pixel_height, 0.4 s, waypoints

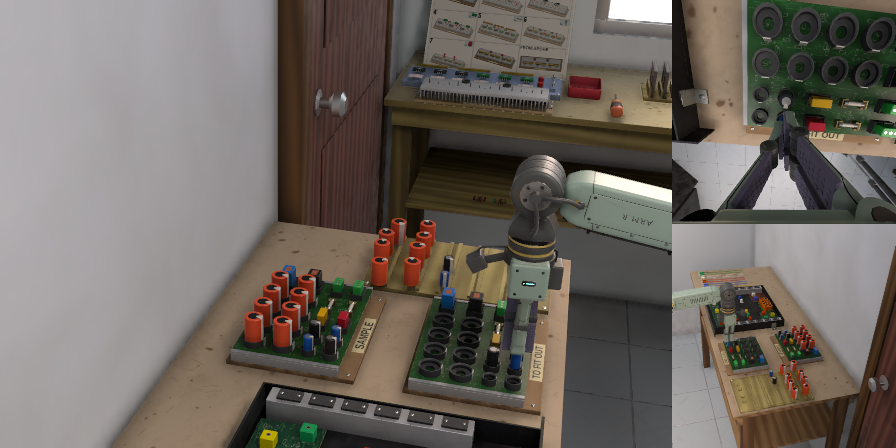R 282 743 1166, 0 100 0, 15 0 99, 0. Base. Camera 809, 1 43 90, 100 -3 0

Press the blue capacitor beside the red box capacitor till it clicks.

R515357040500500500501 B500500500
